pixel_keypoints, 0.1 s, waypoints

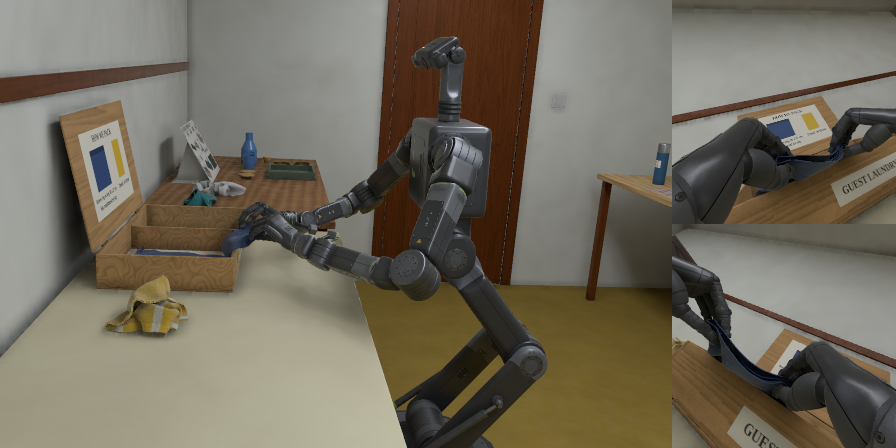R -272 10 2020, -74 50 -45, -28 -84 -47, 0, tips 16 38 125, 22 54 127, 2 50 126, -12 47 122, -27 49 109. L -218 24 1900, -77 22 60, 40 90 18, 1, tips 15 -35 125, 22 -51 126, 3 -51 127, -13 -47 122, -28 -49 109. Base. Camera 1447, 5 -97 -24

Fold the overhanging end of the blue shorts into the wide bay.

R439466496410503499406495499t506544474i497473487m504486491l500500500 L450486500421510497418505498t506454473i497525487m503516490r500500500l500499500 B500500500
